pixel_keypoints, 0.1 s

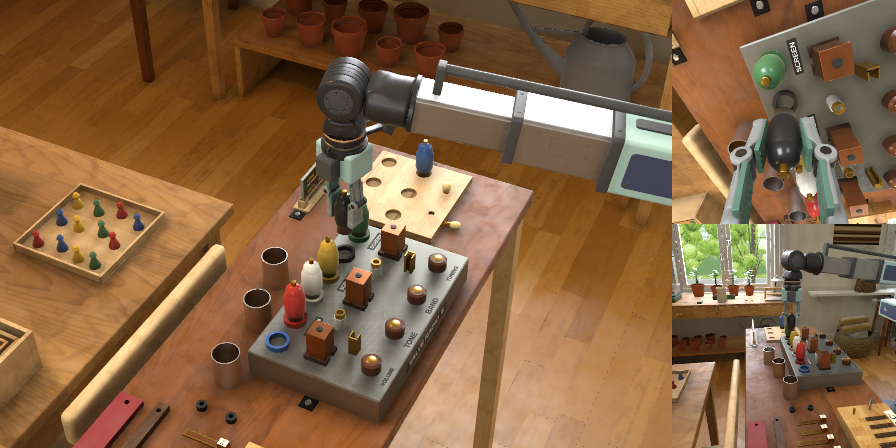R 14 -20 1653, 1 76 65, 74 44 -52, 30. Base. Camera 1204, -1 -76 -65

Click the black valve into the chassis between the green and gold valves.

R507413510503499505512507514
